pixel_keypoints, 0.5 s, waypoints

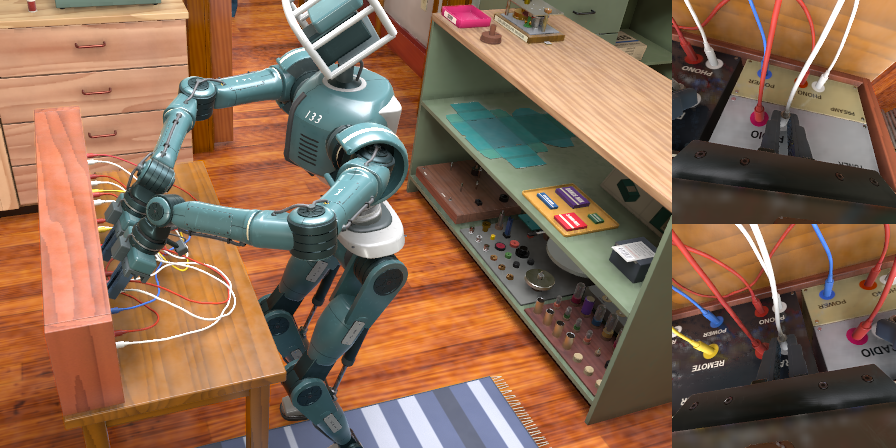R -491 61 1523, -59 76 29, 35 56 -75, 11. L -445 130 1421, -59 75 30, 34 57 -75, 11. Base. Camera 1979, 7 -81 -58

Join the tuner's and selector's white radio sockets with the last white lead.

R299477500270531504273550496 L308530500279607496277585504 B501500499
